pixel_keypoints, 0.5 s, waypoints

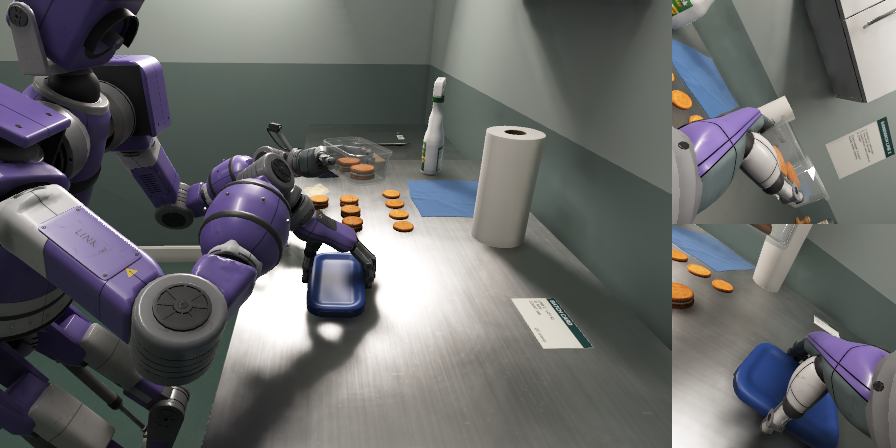R 0 93 816, 3 88 48, 100 -4 1, 95, tips 16 -6 124, 21 105 124, 4 102 125, -12 102 121. L 30 -133 919, 44 20 -88, -90 16 -41, 71, tips 14 -2 125, 20 -88 125, 4 -88 126, -12 -86 122. Camera 450, 1 -90 -43

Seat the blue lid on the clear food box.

R497464485471558484526554488t498517502i500493502m500492500r500494501 L489395500496403503530397497t502458496i500532496m501516498r501509499
